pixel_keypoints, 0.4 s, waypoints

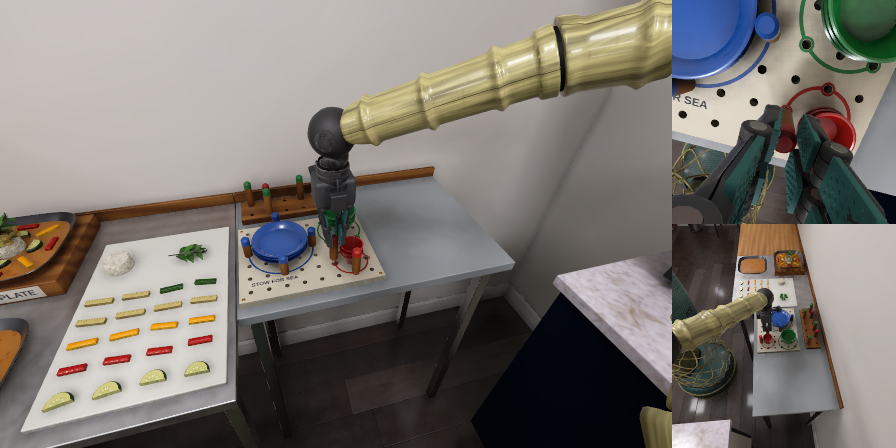R -5 20 695, 1 78 63, 97 -16 19, 15. Base. Head -4 39. Camera 550, 0 -78 -63

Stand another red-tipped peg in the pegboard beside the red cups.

R497445504494515506502513502 B500500500
